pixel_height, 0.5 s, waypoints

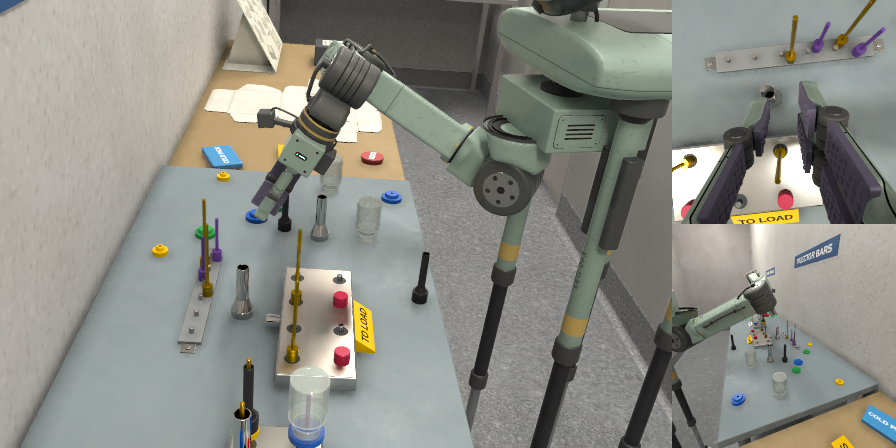R -72 514 1007, -46 89 5, 10 0 99, 22. Base. Camera 715, 3 47 88, 100 -7 0

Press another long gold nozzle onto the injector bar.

R206199192501510501500
